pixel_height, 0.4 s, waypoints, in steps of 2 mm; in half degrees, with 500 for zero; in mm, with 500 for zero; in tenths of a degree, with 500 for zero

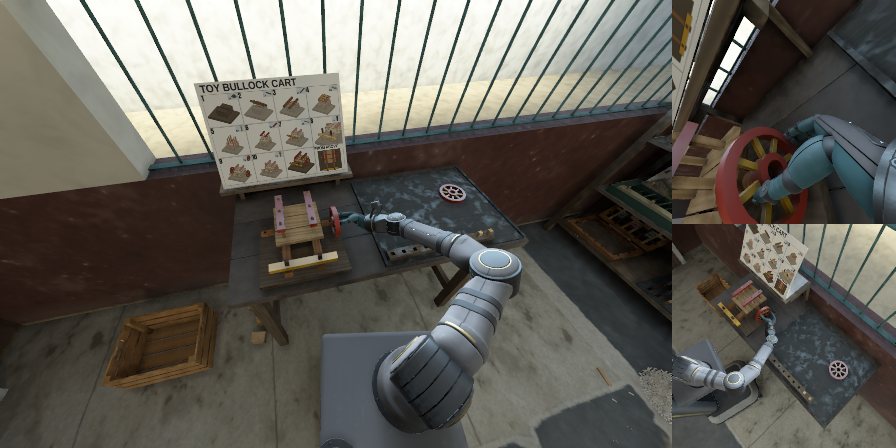R -2 612 542, -98 2 -18, -15 52 84, 69, tips 12 -3 105, 17 79 106, 3 78 105. Base. Camera 1447, 0 76 65, 100 0 0

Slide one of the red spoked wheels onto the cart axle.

R330220418500500500485t501513502i500491501m500495500 B500500500
